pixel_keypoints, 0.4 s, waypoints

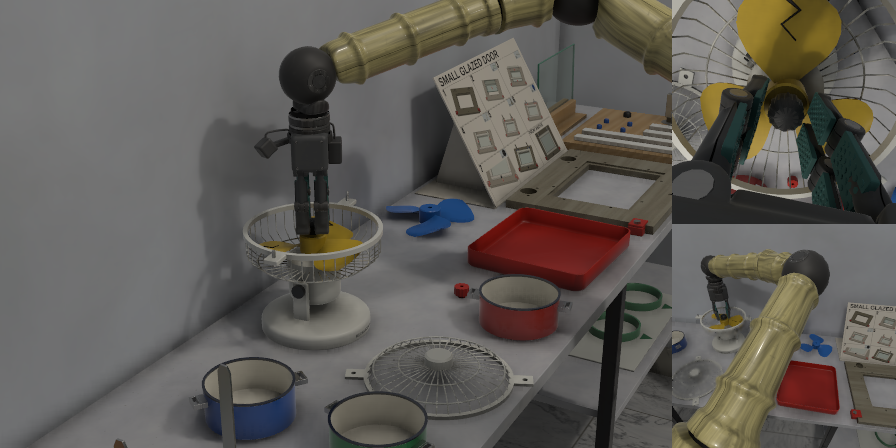R -37 -11 1681, 3 92 38, 2 -39 92, 38. Camera 822, -2 -92 -38

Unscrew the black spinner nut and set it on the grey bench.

R473377499462492504490477493
